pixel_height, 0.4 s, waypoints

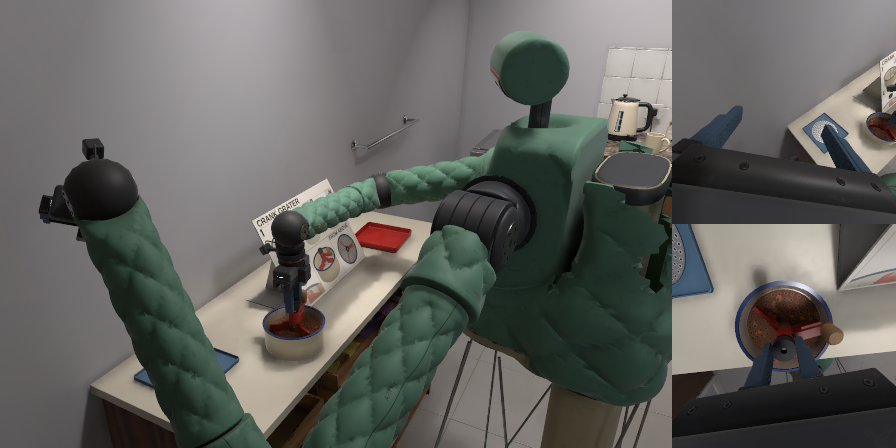R -111 717 1161, 1 100 0, 39 0 92, 30. L -401 338 798, -47 51 72, 88 35 33, 110. Camera 834, 0 39 92, 100 0 0

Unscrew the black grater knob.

R293303118499395501490 L089222496500500500500
